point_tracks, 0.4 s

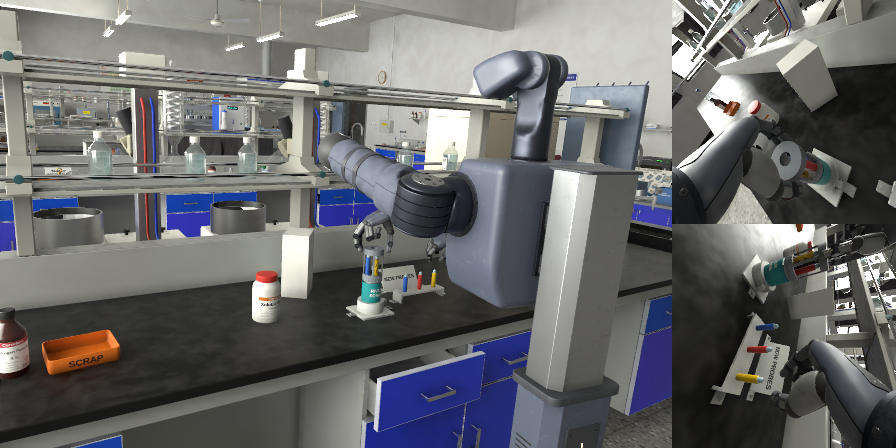R 331 116 1659, -17 68 72, -97 0 -23, 13, tips 15 27 124, 15 66 125, 6 44 75, -10 40 66, -21 39 60. L 114 70 1473, -5 98 21, 100 6 -5, 66, tips 15 -7 125, 23 -87 126, 6 -87 125, -10 -41 60, -22 -40 54. Base. Camera 1372, 5 -98 -21
0: (446.8, 233.9, 1.573)
1: (439.5, 257.8, 1.663)
2: (430.4, 258.0, 1.655)
3: (0.015, 0.027, 0.124)
4: (0.015, 0.066, 0.125)
5: (0.006, 0.044, 0.075)
6: (-0.010, 0.040, 0.066)
7: (-0.021, 0.039, 0.060)
10: (376.4, 206.5, 1.448)
11: (388.2, 247.6, 1.471)
12: (359.1, 245.7, 1.475)
13: (0.015, -0.007, 0.125)
14: (0.023, -0.087, 0.126)
15: (0.006, -0.087, 0.125)
16: (-0.010, -0.041, 0.060)
17: (-0.022, -0.040, 0.054)
base: (0.000, 0.000, 0.000)

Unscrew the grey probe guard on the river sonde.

0: (446.8, 233.9, 1.573)
1: (439.4, 257.7, 1.662)
2: (430.4, 257.9, 1.655)
4: (0.015, 0.066, 0.126)
6: (-0.010, 0.040, 0.065)
10: (376.2, 206.3, 1.448)
11: (383.7, 249.7, 1.442)
12: (363.7, 243.3, 1.504)
14: (0.023, -0.086, 0.126)
15: (0.006, -0.086, 0.125)
16: (-0.010, -0.040, 0.063)
17: (-0.021, -0.038, 0.058)
